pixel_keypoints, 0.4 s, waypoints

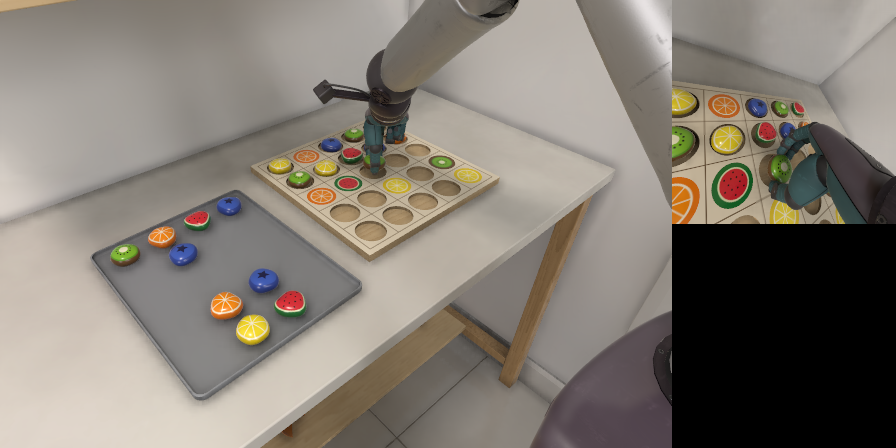R 72 -120 894, 0 78 63, 5 -63 78, 36, tips 15 20 124, 24 71 125, 6 72 125, -10 42 56, -22 42 51. Camera 1256, 0 -78 -62

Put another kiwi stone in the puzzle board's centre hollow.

R540321507536419513536401500t499510498i499495499m500493498r500500501l501499501
